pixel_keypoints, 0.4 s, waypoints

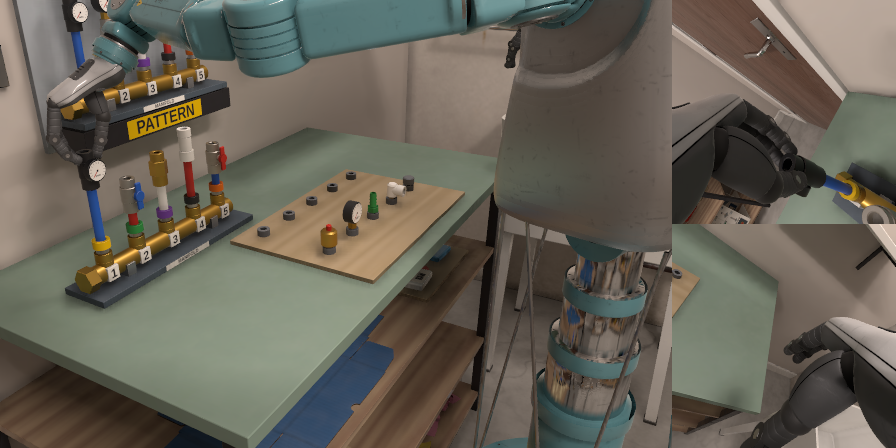R 423 -339 1351, 1 91 42, -64 -32 70, 96, tips 15 -12 123, 21 106 124, 4 106 125. L -374 -107 935, 2 93 37, 81 -23 54, 17, tips 16 -30 124, 21 -62 125, 4 -61 126. Base. Camera 529, -1 -91 -42

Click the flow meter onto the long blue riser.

R701177500 L237280504258399500243403508t500491498i500505499m500506498 B500500500
